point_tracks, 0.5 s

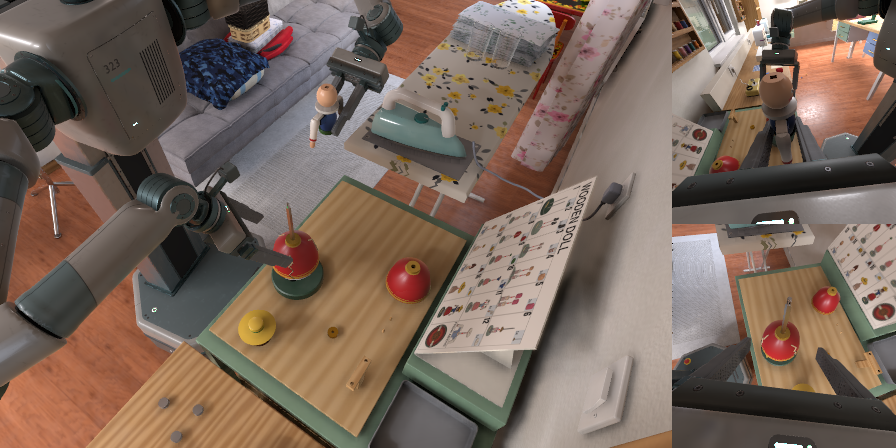R -137 31 827, 47 26 84, 54 67 -51, 121. L -19 -217 870, -48 88 -4, -83 -44 33, 38. Base. Camera 1664, 1 -61 -80
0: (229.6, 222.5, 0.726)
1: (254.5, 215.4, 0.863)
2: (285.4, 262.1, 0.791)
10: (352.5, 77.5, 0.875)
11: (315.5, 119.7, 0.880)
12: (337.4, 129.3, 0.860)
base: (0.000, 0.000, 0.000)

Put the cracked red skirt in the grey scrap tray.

0: (234.8, 222.6, 0.741)
1: (258.2, 214.6, 0.879)
2: (289.8, 260.1, 0.808)
10: (352.7, 77.7, 0.875)
11: (317.4, 120.6, 0.878)
12: (335.8, 128.7, 0.862)
